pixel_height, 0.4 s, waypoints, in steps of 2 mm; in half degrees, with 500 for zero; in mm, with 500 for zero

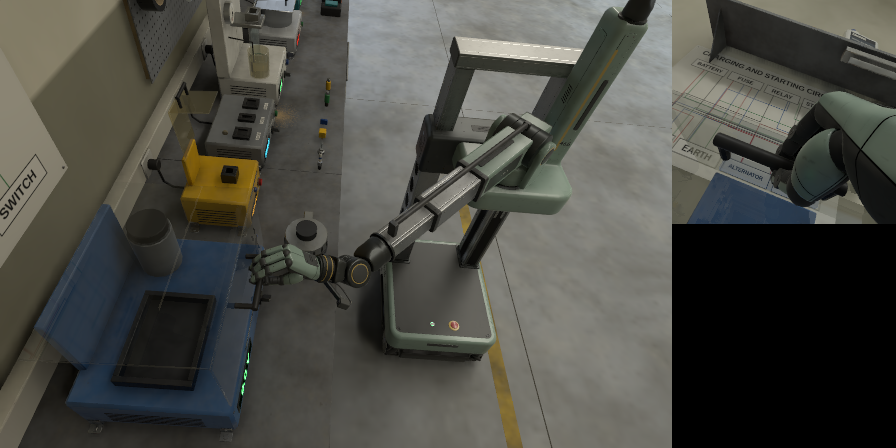R -108 744 464, -93 21 -29, -23 -97 1, 0, tips 16 40 121, 21 51 125, 6 45 121, -13 48 122. Camera 1922, 6 77 64, 100 -8 0

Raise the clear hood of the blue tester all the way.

R250246644500500497500t505534480i497473486m498494498r500499500
